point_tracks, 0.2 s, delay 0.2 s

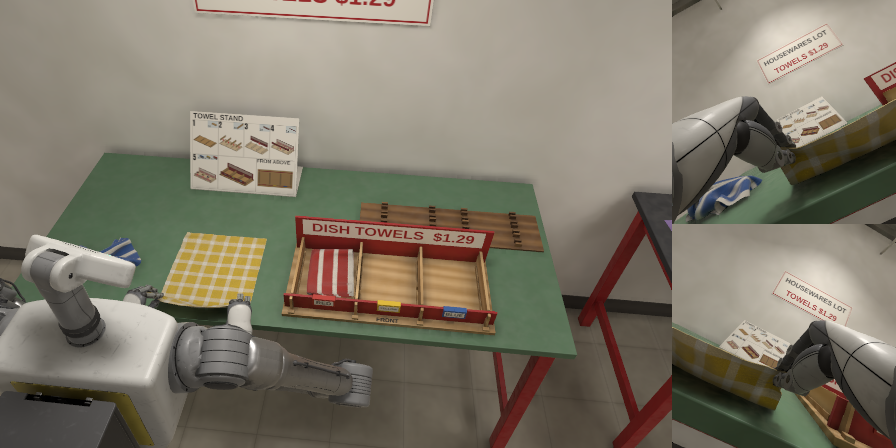R -300 243 1600, -12 -19 97, 7 -98 -18, 0, tips 17 40 135, 23 53 135, 6 53 136, -11 52 132. L -549 222 1618, 28 -15 95, -7 98 18, 0, tips 16 -39 135, 25 -53 135, 6 -53 137, -11 -51 132. Base. Camera 1363, 1 -72 -70
0: (233.8, 317.1, 1.483)
1: (236.3, 306.0, 1.601)
2: (236.5, 299.7, 1.598)
3: (0.017, 0.040, 0.135)
4: (0.023, 0.053, 0.135)
5: (0.006, 0.053, 0.136)
6: (-0.011, 0.052, 0.132)
10: (130.9, 307.1, 1.504)
11: (156.2, 298.4, 1.619)
12: (156.3, 292.2, 1.616)
13: (0.016, -0.039, 0.135)
14: (0.025, -0.053, 0.135)
15: (0.006, -0.053, 0.137)
16: (-0.011, -0.051, 0.132)
base: (0.000, 0.000, 0.000)

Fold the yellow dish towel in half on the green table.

0: (237.6, 282.3, 1.492)
1: (238.6, 283.5, 1.610)
2: (239.3, 276.9, 1.611)
3: (0.020, 0.064, 0.125)
4: (0.021, 0.040, 0.129)
5: (0.006, 0.044, 0.131)
10: (134.7, 272.7, 1.513)
11: (158.6, 276.0, 1.627)
12: (159.3, 269.6, 1.629)
13: (0.018, -0.055, 0.130)
14: (0.023, -0.046, 0.132)
15: (0.006, -0.048, 0.134)
